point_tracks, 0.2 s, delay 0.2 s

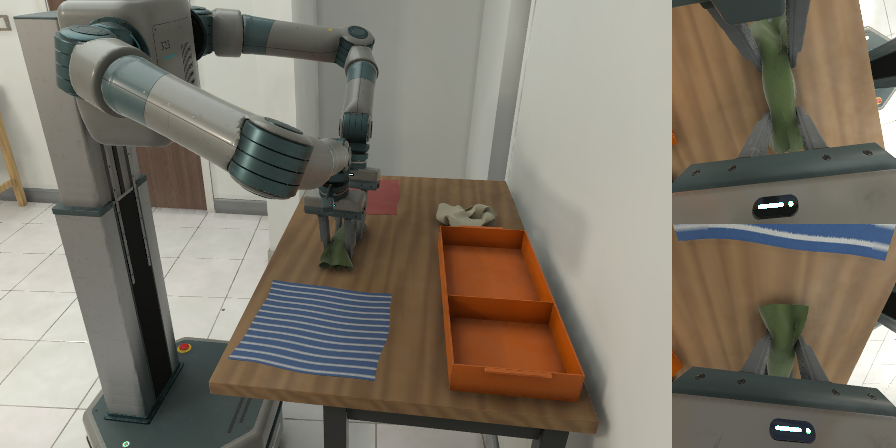R 6 63 1224, 6 79 62, -96 -12 25, 42. L 32 22 1305, -6 96 26, -96 -13 25, 43. Base. Camera 625, -1 -89 -45
0: (334.4, 209.0, 1.150)
1: (350.3, 251.8, 1.216)
2: (325.0, 248.2, 1.232)
10: (350.9, 184.6, 1.273)
11: (335.7, 230.1, 1.313)
12: (359.9, 233.3, 1.297)
base: (0.000, 0.000, 0.000)

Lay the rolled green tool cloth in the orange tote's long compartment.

0: (334.4, 209.0, 1.150)
1: (349.0, 251.6, 1.217)
2: (326.1, 248.4, 1.231)
10: (350.9, 184.9, 1.274)
11: (337.1, 230.5, 1.312)
12: (358.6, 233.4, 1.298)
